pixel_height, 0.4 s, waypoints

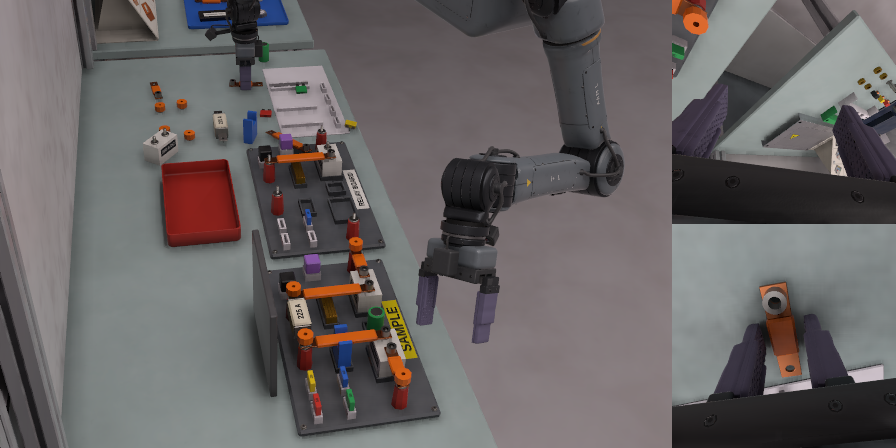R -194 1085 1999, 0 100 0, -12 0 99, 36. L 209 861 872, -7 86 -51, 67 -34 -66, 94. Base. Camera 1098, 3 61 79, 100 -5 0

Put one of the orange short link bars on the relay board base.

R244081013500500500500 L451324237 B500500500
